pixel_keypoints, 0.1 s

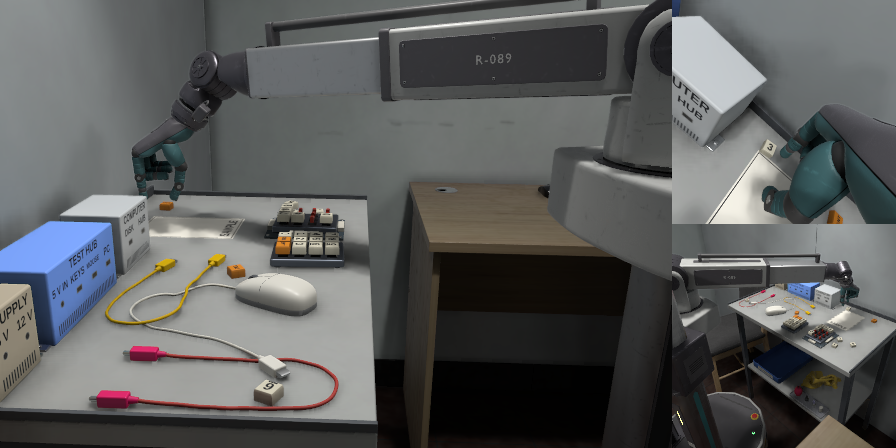R -314 -54 1095, 1 96 29, -100 2 -5, 19, tips 15 21 122, 15 74 123, 7 36 87, -9 32 78, -19 32 71. Base. Camera 350, 2 -96 -29

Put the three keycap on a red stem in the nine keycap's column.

R291371500309473500284472499t500500500i500500500m500500500r500500499l501500500 B500500500
